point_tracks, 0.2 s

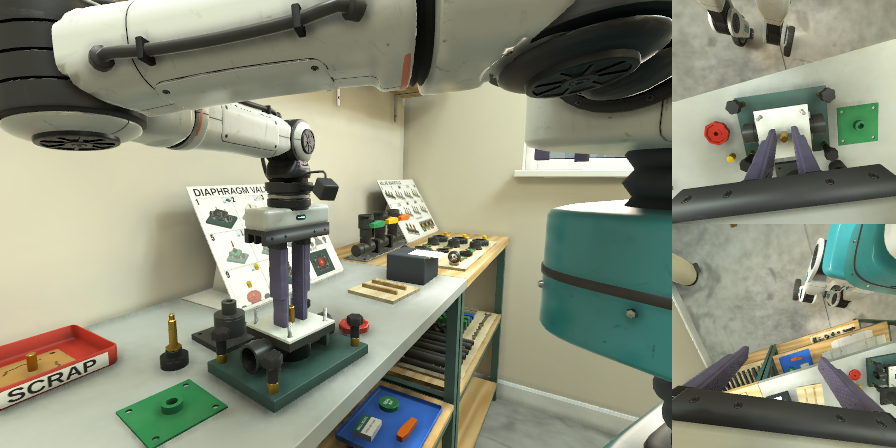R 437 -133 704, 0 99 13, -86 7 -51, 128. L -69 138 562, 0 99 14, -64 11 -76, 28. Base. Camera 1113, 0 -99 -13
0: (567.5, 88.8, 0.688)
1: (582.2, 154.8, 0.742)
2: (539.9, 152.6, 0.667)
10: (288.7, 236.1, 0.545)
11: (278.1, 318.0, 0.544)
12: (300.9, 308.8, 0.580)
base: (0.000, 0.000, 0.000)

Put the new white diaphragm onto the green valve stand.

0: (567.4, 88.8, 0.689)
1: (582.1, 154.8, 0.742)
2: (539.9, 152.6, 0.667)
10: (288.5, 232.7, 0.544)
11: (278.0, 314.7, 0.543)
12: (300.8, 305.7, 0.579)
